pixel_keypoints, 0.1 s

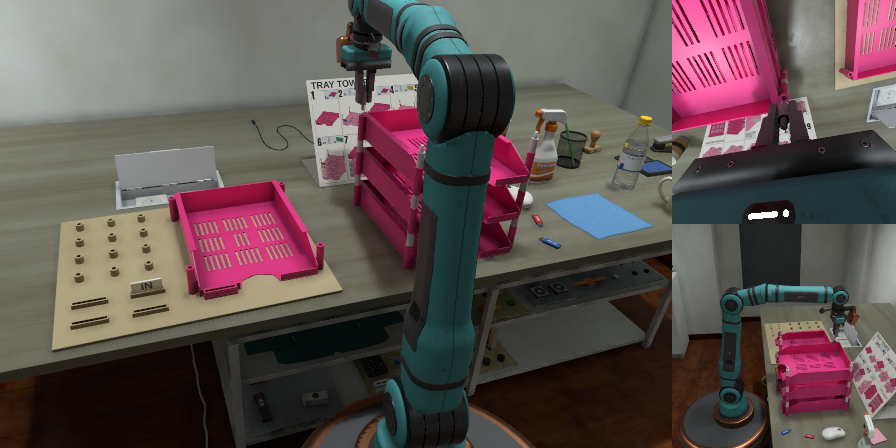R 67 -307 1346, -4 86 52, -94 15 -32, 14. Camera 734, 4 -85 -52

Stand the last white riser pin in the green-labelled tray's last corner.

R529246506530319505522320508
